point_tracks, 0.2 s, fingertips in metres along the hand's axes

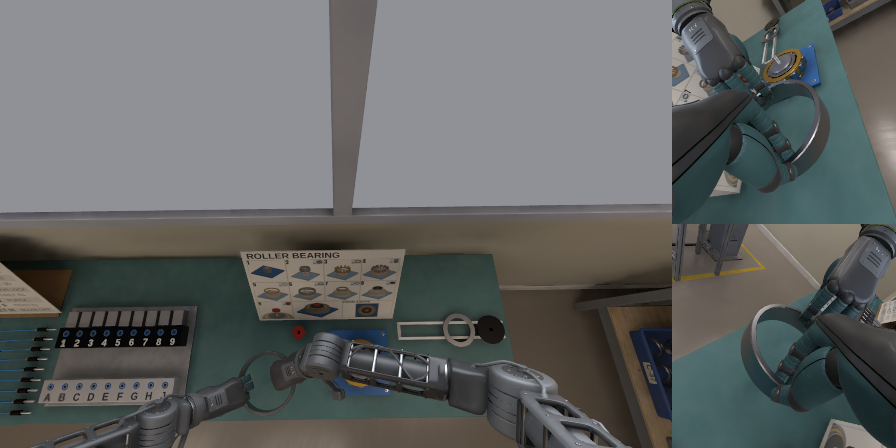R -114 393 788, 0 36 93, -93 33 -13, 2, tips 15 38 125, 20 55 125, 3 55 126, -12 59 122. L -244 436 768, -1 36 93, -93 33 -13, 2, tips 15 -36 124, 21 -53 126, 5 -54 125, -12 -58 121. Base. Head 0 69. Camera 1000, 0 -36 -93
0: (284.7, 378.4, 0.676)
1: (295.5, 371.3, 0.789)
2: (287.7, 374.6, 0.786)
3 thumb: (0.015, 0.038, 0.125)
4 index: (0.020, 0.055, 0.125)
5 middle: (0.003, 0.055, 0.126)
6 ring: (-0.012, 0.059, 0.122)
10: (223.7, 403.1, 0.656)
11: (235.3, 395.3, 0.767)
12: (243.7, 391.8, 0.770)
13 thumb: (0.015, -0.036, 0.124)
14 index: (0.021, -0.053, 0.126)
15 middle: (0.005, -0.054, 0.125)
16 ring: (-0.012, -0.058, 0.121)
base: (0.000, 0.000, 0.000)
head: (0.002, 1.201)

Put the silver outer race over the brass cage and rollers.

0: (306.7, 374.1, 0.673)
1: (314.2, 367.8, 0.787)
2: (307.0, 370.9, 0.784)
3 thumb: (0.017, 0.062, 0.115)
4 index: (0.020, 0.043, 0.120)
5 middle: (0.004, 0.046, 0.122)
6 ring: (-0.012, 0.054, 0.120)
10: (246.5, 399.6, 0.653)
11: (255.4, 391.9, 0.764)
12: (263.0, 388.7, 0.767)
13 thumb: (0.017, -0.057, 0.116)
14 index: (0.019, -0.039, 0.120)
15 middle: (0.005, -0.048, 0.122)
16 ring: (-0.012, -0.055, 0.121)
